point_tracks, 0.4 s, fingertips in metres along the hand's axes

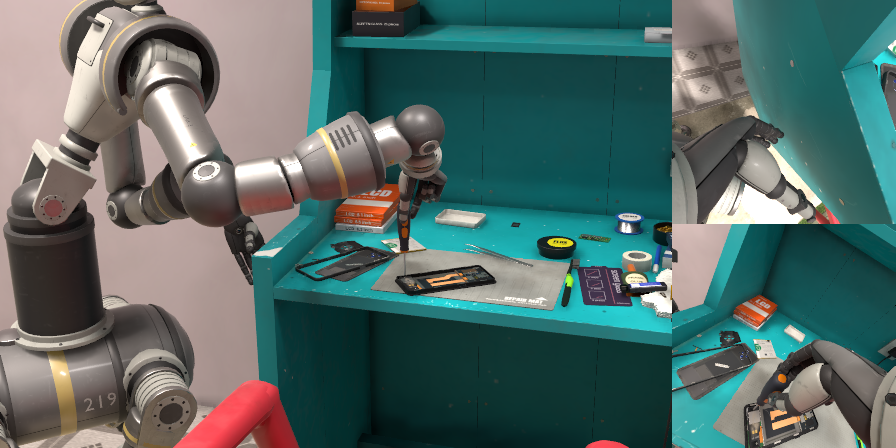R 115 -18 1627, -18 88 43, 38 -35 86, 14, tips 13 25 105, 21 52 106, 6 50 105, -9 37 47, -18 35 43. L -136 73 1828, 26 67 -69, -33 -61 -72, 81, tips 13 10 103, 18 -89 104, 3 -89 105, -11 -90 102, -24 -88 86. Camera 1407, -3 -94 -34
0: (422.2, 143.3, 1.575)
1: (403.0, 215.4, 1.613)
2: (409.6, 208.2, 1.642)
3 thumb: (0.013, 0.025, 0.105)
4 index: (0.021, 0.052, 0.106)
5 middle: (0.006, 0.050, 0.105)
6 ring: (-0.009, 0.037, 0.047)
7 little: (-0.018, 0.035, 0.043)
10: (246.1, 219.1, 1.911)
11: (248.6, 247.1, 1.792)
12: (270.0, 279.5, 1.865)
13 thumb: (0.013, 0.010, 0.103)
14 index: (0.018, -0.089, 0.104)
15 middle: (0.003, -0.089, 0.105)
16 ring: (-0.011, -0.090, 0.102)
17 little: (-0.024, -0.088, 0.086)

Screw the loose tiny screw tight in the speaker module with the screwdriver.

0: (420.0, 145.5, 1.571)
1: (402.7, 215.2, 1.619)
2: (408.7, 211.2, 1.635)
3 thumb: (0.015, 0.035, 0.102)
4 index: (0.018, 0.042, 0.102)
6 ring: (-0.009, 0.037, 0.046)
10: (246.4, 219.2, 1.911)
11: (248.9, 247.3, 1.792)
12: (270.2, 279.7, 1.865)
